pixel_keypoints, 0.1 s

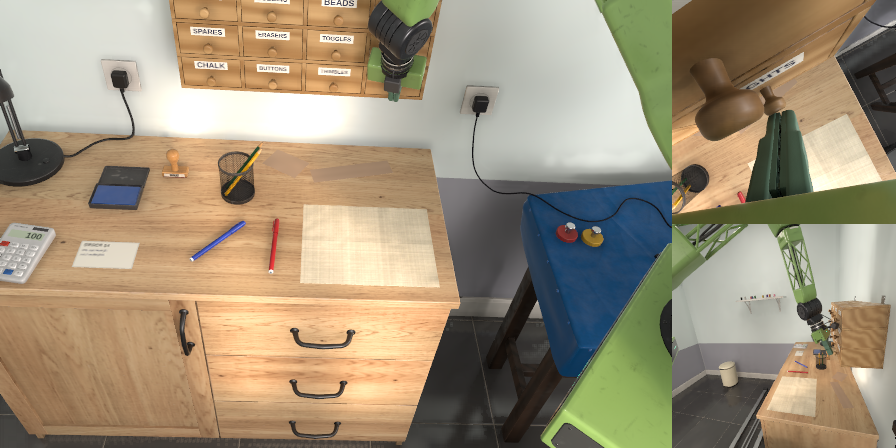R 128 -276 1290, 5 34 94, 97 22 -13, 0. Camera 1764, 6 -69 -72

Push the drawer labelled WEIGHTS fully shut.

R561266490544314492571322488
